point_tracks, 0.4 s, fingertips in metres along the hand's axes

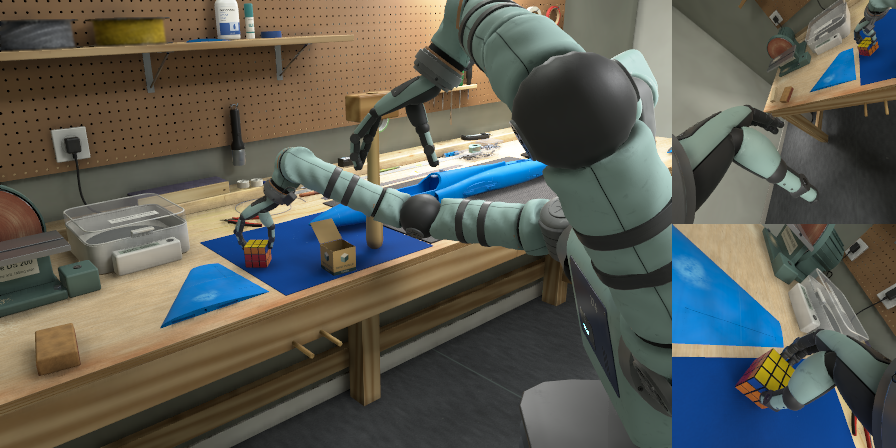R -177 45 1288, 4 95 32, -99 0 13, 44, tips 13 10 104, 18 66 105, 3 67 105. L 81 -86 779, 4 95 32, 99 1 -14, 81, tips 13 10 103, 18 -89 104, 3 -90 105. Camera 1422, -4 -95 -32
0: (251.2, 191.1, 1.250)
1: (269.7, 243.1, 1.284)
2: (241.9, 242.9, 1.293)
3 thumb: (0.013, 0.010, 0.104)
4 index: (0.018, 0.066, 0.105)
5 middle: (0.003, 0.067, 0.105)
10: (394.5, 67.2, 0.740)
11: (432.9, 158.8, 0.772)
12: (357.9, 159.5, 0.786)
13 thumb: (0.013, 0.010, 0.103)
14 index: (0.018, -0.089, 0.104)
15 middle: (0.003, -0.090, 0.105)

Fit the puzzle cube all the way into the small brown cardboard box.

0: (250.1, 158.7, 1.227)
1: (264.8, 213.1, 1.259)
2: (244.2, 211.9, 1.272)
3 thumb: (0.014, 0.025, 0.102)
4 index: (0.018, 0.057, 0.104)
5 middle: (0.004, 0.061, 0.104)
10: (394.8, 67.1, 0.740)
11: (433.0, 158.8, 0.771)
12: (358.1, 159.4, 0.786)
